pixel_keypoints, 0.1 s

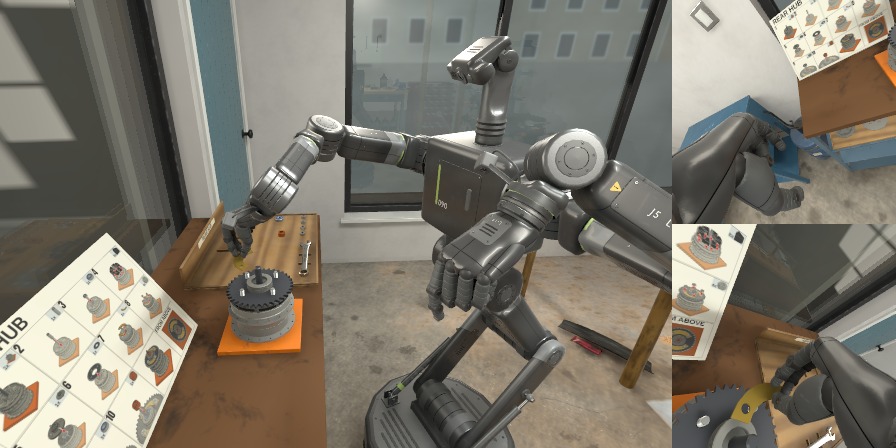R -223 63 855, -5 82 58, -82 -36 44, 1, tips 15 37 124, 24 54 126, 6 51 124, -10 43 56, -22 42 51. L 169 112 503, 0 90 44, 93 -17 34, 33, tips 15 -14 124, 15 -80 125, 6 -43 74, -10 -40 66, -21 -39 60. Base. Camera 617, 0 -90 -43

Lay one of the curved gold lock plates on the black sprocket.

R399497484405562487401559483t501505498i499496499m500500500r500500500l501499501 L636503501635613499607626502t499500500m500500500r500500500l500500500 B500500500
